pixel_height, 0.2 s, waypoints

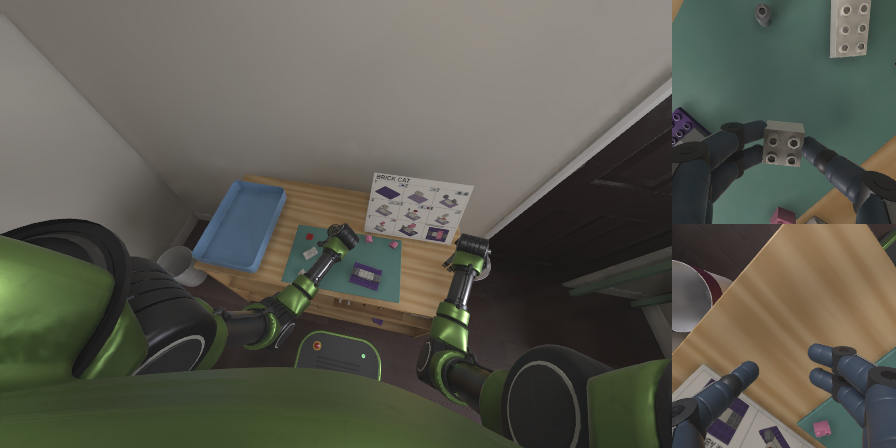R 465 839 336, 0 100 0, -77 0 -63, 42, tips 0 -30 145, 12 29 146, -12 29 146. L 3 899 421, 0 100 -1, -40 1 92, 26, tips 0 21 144, 12 -22 146, -12 -22 146. Base. Camera 984, 0 85 52, 100 0 0

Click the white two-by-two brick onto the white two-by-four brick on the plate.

R452261145500499500499t500500500i500499500m500499500 L359265086497574499486t500479491i500519494m500518494 B501500500
